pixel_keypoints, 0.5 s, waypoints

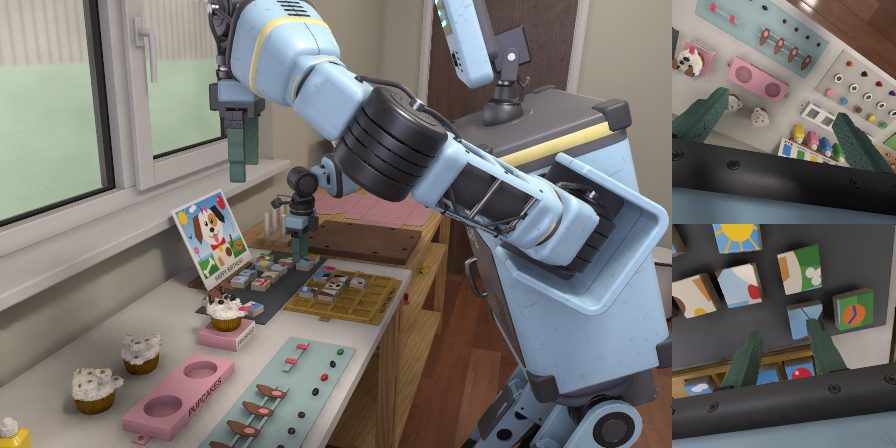R -98 85 1582, -5 95 31, 31 -28 91, 46. L -131 -86 829, -2 95 30, -1 30 -95, 110. Base. Camera 605, 2 -95 -30

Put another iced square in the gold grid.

R453477526446543527455531526 L407283500 B500500500
